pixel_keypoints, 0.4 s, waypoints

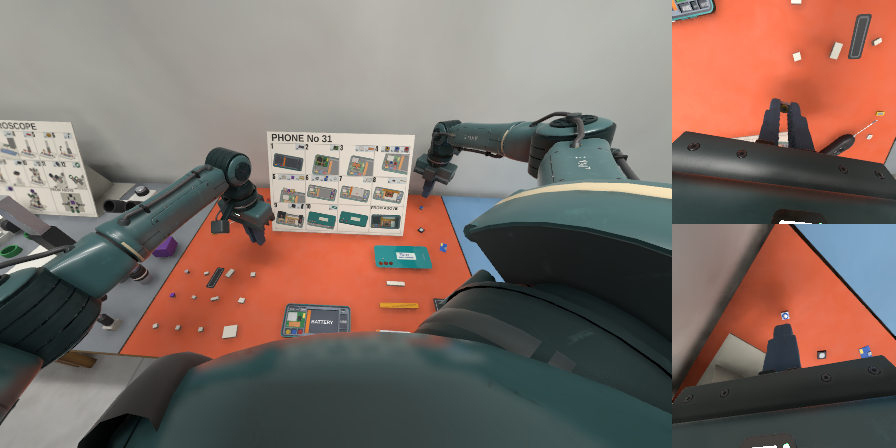R 304 -104 764, 1 68 73, 74 48 -46, 0. L -198 36 571, 0 68 73, -91 -31 28, 11. Base. Head -34 47. Camera 557, 0 -68 -73

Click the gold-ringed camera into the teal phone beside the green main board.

R600406501586451500591455500 L409467499420517501425524498 B500500500 E501500
